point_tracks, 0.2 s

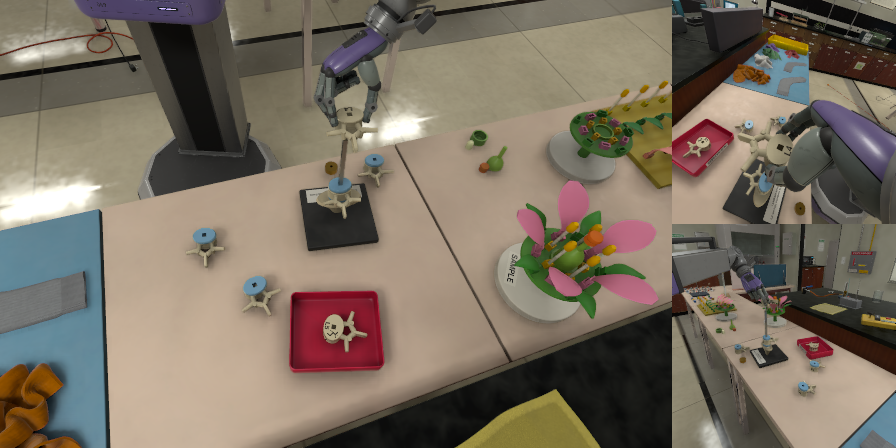R 18 -183 648, 2 82 58, -99 11 -12, 40, tips 16 15 122, 24 70 123, 7 70 123, -8 28 64, -17 31 56. Base. Camera 1551, 6 -51 -86
0: (345.5, 37.6, 0.579)
1: (363.1, 113.8, 0.652)
2: (328.3, 116.5, 0.644)
3: (0.016, 0.015, 0.122)
4: (0.024, 0.070, 0.123)
5: (0.007, 0.070, 0.123)
6: (-0.008, 0.028, 0.064)
7: (-0.017, 0.031, 0.056)
base: (0.000, 0.000, 0.000)

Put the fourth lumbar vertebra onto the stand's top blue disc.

0: (343.9, 41.3, 0.580)
1: (357.1, 116.5, 0.655)
2: (331.2, 118.6, 0.650)
3: (0.017, 0.033, 0.118)
4: (0.023, 0.061, 0.122)
5: (0.006, 0.060, 0.120)
6: (-0.008, 0.028, 0.063)
7: (-0.016, 0.031, 0.057)
